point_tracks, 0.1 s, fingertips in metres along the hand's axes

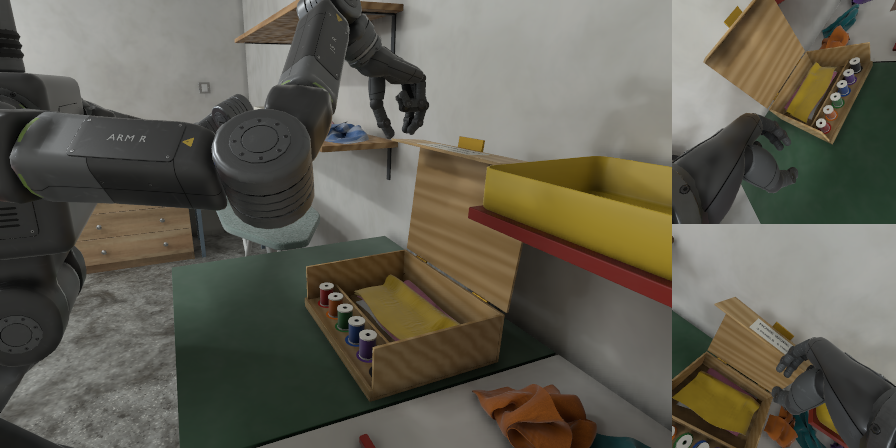R 108 -164 715, 16 91 38, 89 -30 34, 22, tips 15 29 124, 23 66 125, 6 66 125, -10 41 66, -22 39 60. L -126 -51 961, 0 95 32, -99 -4 14, 34, tips 15 -22 125, 24 -71 126, 6 -72 126, -10 -41 66, -21 -39 60. Base. Camera 492, -1 -95 -32
0: (390.5, 52.7, 0.669)
1: (387.5, 130.0, 0.708)
2: (408.0, 124.7, 0.722)
3 thumb: (0.015, 0.029, 0.124)
4 index: (0.023, 0.066, 0.125)
5 middle: (0.006, 0.066, 0.125)
6 ring: (-0.010, 0.041, 0.066)
7 little: (-0.022, 0.039, 0.060)
10: (277.9, 148.8, 0.922)
11: (269.0, 200.7, 0.964)
12: (291.9, 201.5, 0.957)
13 thumb: (0.015, -0.022, 0.125)
14 index: (0.024, -0.071, 0.126)
15 middle: (0.006, -0.072, 0.126)
16 ring: (-0.010, -0.041, 0.066)
17 little: (-0.021, -0.039, 0.060)
base: (0.000, 0.000, 0.000)

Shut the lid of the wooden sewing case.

0: (405.6, 47.9, 0.684)
1: (401.7, 124.1, 0.723)
2: (423.3, 118.4, 0.737)
3 thumb: (0.015, 0.028, 0.124)
4 index: (0.023, 0.067, 0.125)
7 little: (-0.021, 0.039, 0.060)
10: (278.0, 148.7, 0.922)
11: (269.1, 200.7, 0.964)
12: (291.9, 201.5, 0.957)
14 index: (0.023, -0.072, 0.126)
16 ring: (-0.010, -0.041, 0.065)
